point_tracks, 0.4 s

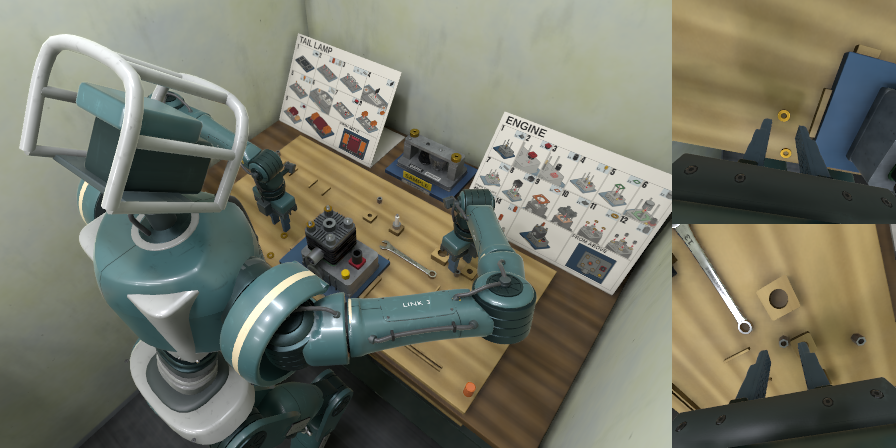R 300 93 1038, 7 64 77, 83 -46 31, 37. L -149 -2 1156, 7 64 77, 75 48 -46, 32. Base. Camera 947, -7 -64 -77
0: (467.3, 230.2, 0.946)
1: (450.3, 267.1, 1.029)
2: (467.7, 255.6, 1.046)
10: (271.9, 191.3, 1.064)
11: (286.6, 226.8, 1.144)
12: (273.3, 217.6, 1.168)
base: (0.000, 0.000, 0.000)

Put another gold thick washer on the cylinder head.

0: (467.3, 230.2, 0.946)
1: (451.5, 266.3, 1.030)
2: (466.4, 256.5, 1.045)
10: (272.2, 192.4, 1.067)
11: (286.8, 227.7, 1.147)
12: (273.6, 218.5, 1.171)
